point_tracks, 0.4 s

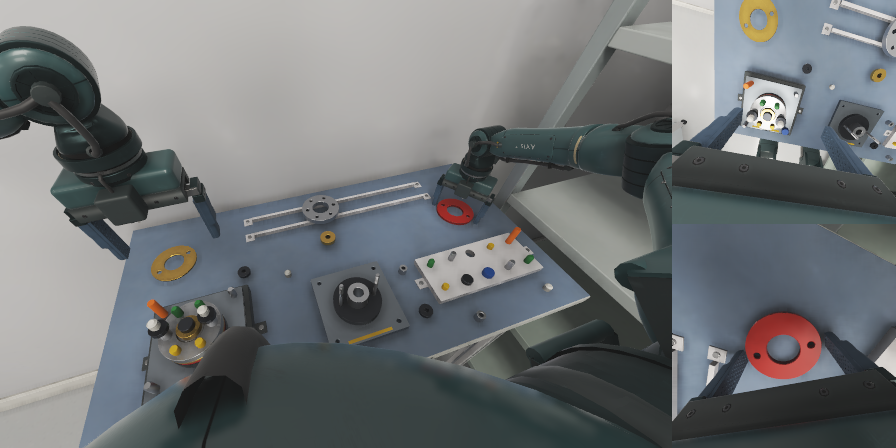R 333 -40 734, 0 67 74, 79 46 -41, 107. L -235 20 371, 0 67 74, 95 -24 21, 110. Base. Camera 529, 0 -67 -74
0: (471.5, 173.3, 0.646)
1: (433.3, 198.8, 0.761)
2: (478.2, 218.8, 0.708)
10: (114.5, 166.4, 0.282)
11: (216.0, 226.3, 0.385)
12: (115.7, 249.1, 0.358)
base: (0.000, 0.000, 0.000)

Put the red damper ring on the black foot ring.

0: (471.2, 173.9, 0.647)
1: (440.5, 202.6, 0.753)
2: (469.5, 215.6, 0.719)
10: (115.3, 166.1, 0.283)
11: (216.4, 226.0, 0.386)
12: (116.2, 248.8, 0.358)
